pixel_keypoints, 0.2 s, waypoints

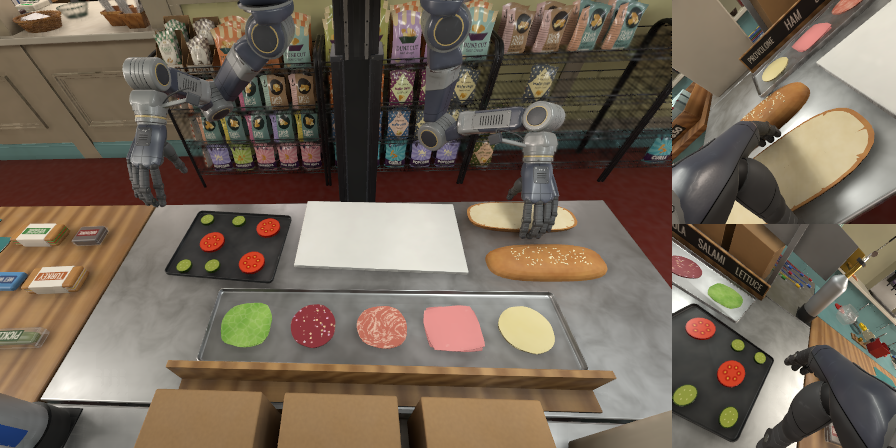R -387 -93 735, 6 67 74, -14 74 -66, 96, tips 15 -12 123, 21 106 124, 4 106 125, -13 107 122, -28 104 102. L 462 -21 795, 5 67 74, 9 -74 66, 96, tips 15 20 119, 21 -113 120, 4 -114 121, -13 -114 118, -28 -111 97. Base. Camera 617, -5 -67 -74

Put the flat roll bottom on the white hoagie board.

R311374500 L698432500t500492504i500508504m500508504r500508503l500508506 B500500500
